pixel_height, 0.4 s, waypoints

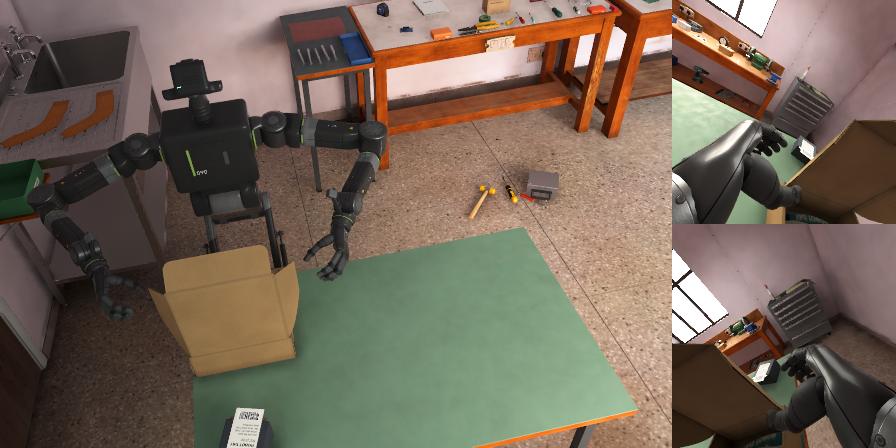R -656 1220 1045, 91 37 -20, -21 0 -98, 61, tips 15 9 124, 21 85 126, 4 85 126, -13 85 122, -28 87 109. L -159 1219 1134, -78 37 -51, -54 1 84, 61, tips 15 -9 124, 21 -84 126, 4 -85 125, -13 -85 122, -28 -88 109. Base. Camera 1499, -6 68 73, 100 8 0

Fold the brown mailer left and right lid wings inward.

R133314294501475511499t500500500i500500500m500500500r500500500l501500500 L315279296504525490499t500500500i500500500m500500500r500500500l500500500 B500500500
